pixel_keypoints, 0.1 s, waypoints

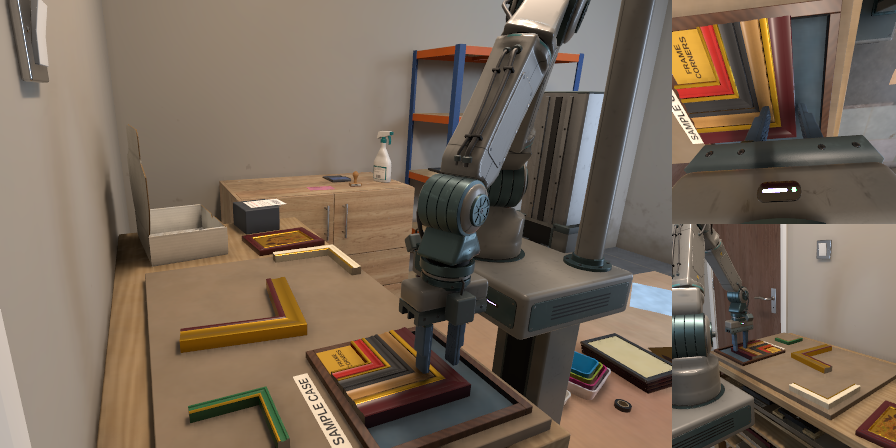R 143 189 612, -2 96 29, 92 -10 39, 40. Base. Camera 404, 2 -96 -28

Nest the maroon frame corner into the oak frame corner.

R606583501575708495622690507 B500500500
